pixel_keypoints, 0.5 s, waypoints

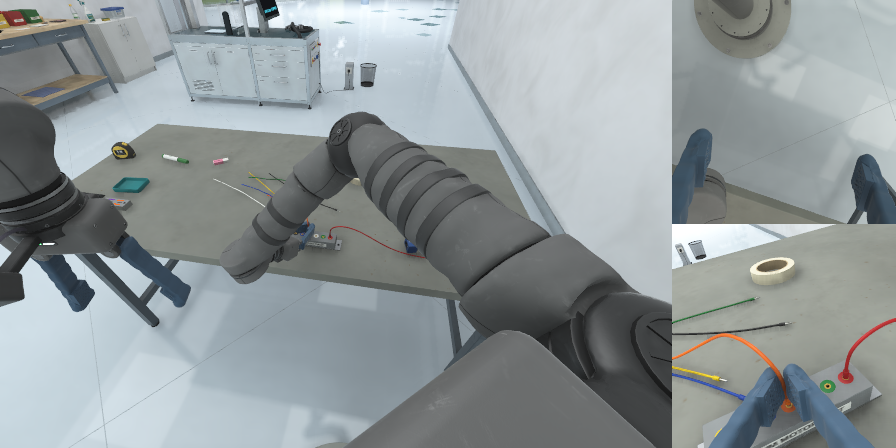R -81 13 781, 44 -25 86, 87 33 -35, 1. L -292 103 386, 0 72 69, -100 3 -3, 124. Camera 611, 0 -72 -69

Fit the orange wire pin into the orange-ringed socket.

R447529513470509509473511513 L241521502
